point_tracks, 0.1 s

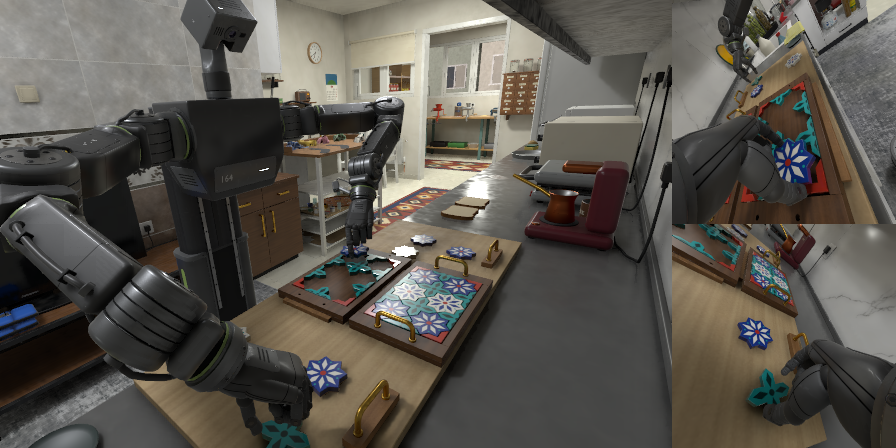R -64 226 396, 5 94 35, 94 -16 29, 28, tips 12 11 105, 13 67 106, 5 37 62, -8 34 55, -18 33 50. L 46 58 821, 5 94 34, 25 -34 91, 34, tips 12 -7 105, 13 -72 106, 5 -37 58, -8 -34 51, -18 -34 47. Base. Camera 1294, -5 -94 -34
0: (267.8, 331.3, 0.354)
1: (259.3, 422.5, 0.389)
2: (300.0, 409.2, 0.403)
3: (0.012, 0.011, 0.105)
4: (0.013, 0.067, 0.106)
5: (0.005, 0.037, 0.062)
6: (-0.008, 0.034, 0.055)
7: (-0.018, 0.033, 0.050)
10: (352.3, 199.4, 0.780)
11: (355.9, 242.7, 0.845)
12: (351.5, 251.7, 0.796)
13: (0.012, -0.007, 0.105)
14: (0.013, -0.072, 0.106)
15: (0.005, -0.037, 0.058)
16: (-0.008, -0.034, 0.051)
17: (-0.018, -0.034, 0.047)
base: (0.000, 0.000, 0.000)

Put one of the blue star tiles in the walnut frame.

0: (266.6, 334.4, 0.351)
1: (258.1, 426.6, 0.385)
2: (299.1, 412.8, 0.400)
5: (0.005, 0.037, 0.063)
6: (-0.008, 0.034, 0.054)
7: (-0.017, 0.033, 0.049)
10: (350.8, 200.4, 0.777)
11: (354.3, 245.1, 0.835)
12: (350.6, 251.7, 0.799)
13: (0.013, -0.011, 0.105)
14: (0.013, -0.069, 0.106)
17: (-0.018, -0.033, 0.047)
